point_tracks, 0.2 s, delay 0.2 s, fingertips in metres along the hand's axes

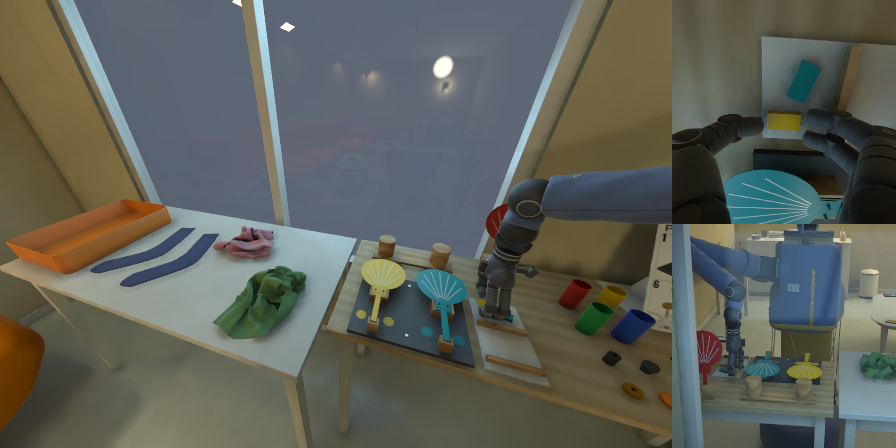R 453 244 686, 0 87 49, -31 47 -83, 47, tips 0 -35 159, 15 34 160, -15 34 160. Camera 578, -1 -87 -50
0: (496.7, 272.8, 0.627)
1: (480.4, 294.5, 0.714)
2: (485.5, 311.2, 0.659)
3 thumb: (0.000, -0.035, 0.159)
4 index: (0.015, 0.034, 0.160)
5 middle: (-0.015, 0.034, 0.160)

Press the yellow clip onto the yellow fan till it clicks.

0: (495.7, 274.5, 0.630)
1: (479.9, 296.9, 0.714)
2: (484.2, 311.5, 0.666)
3 thumb: (0.000, -0.032, 0.159)
4 index: (0.015, 0.030, 0.160)
5 middle: (-0.015, 0.030, 0.160)
